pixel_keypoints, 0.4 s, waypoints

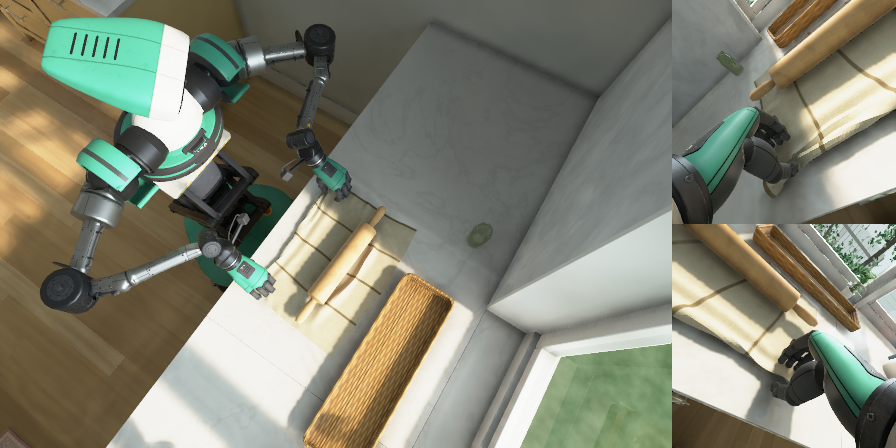R -210 159 1178, 4 37 93, 83 51 -23, 31, tips 16 23 124, 21 69 125, 4 70 125, -12 69 121, -28 70 109. L -13 -93 1270, 2 37 93, -84 -50 22, 35, tips 14 -18 125, 21 -67 125, 4 -67 125, -13 -68 121, -28 -70 109. Base. Camera 2082, -2 -36 -93

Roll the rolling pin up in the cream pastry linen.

R420568503423578502433588505t500506500i500492500m500493500r500494500l500492500 L496429503493452502502461504t501490499i500508500m500508500r500508500l500508500 B500500500
